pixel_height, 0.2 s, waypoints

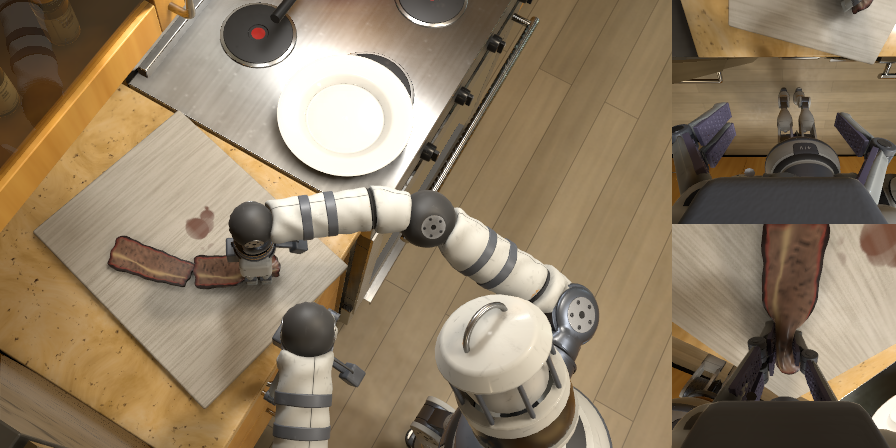R -76 1326 414, 0 100 0, -7 0 100, 19. L 9 1164 217, 0 100 0, 51 0 86, 120. Camera 1375, 4 93 36, 100 -5 0

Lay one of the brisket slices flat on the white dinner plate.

R261266076500500500499 L305364211
